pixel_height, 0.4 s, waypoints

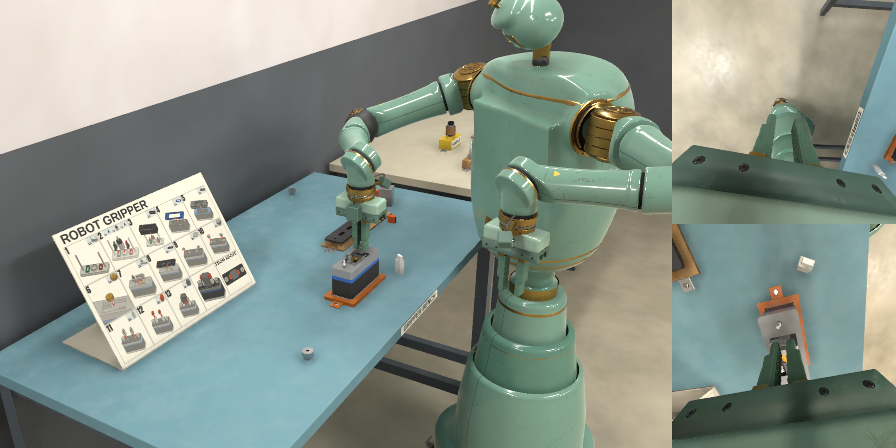R 47 736 1518, 0 100 1, 86 1 -51, 9. L 318 659 1166, -1 100 0, -76 0 65, 23. Base. Camera 845, -1 41 91, 100 2 0

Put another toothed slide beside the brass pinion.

R360245102500500500491 L510285187 B500500500
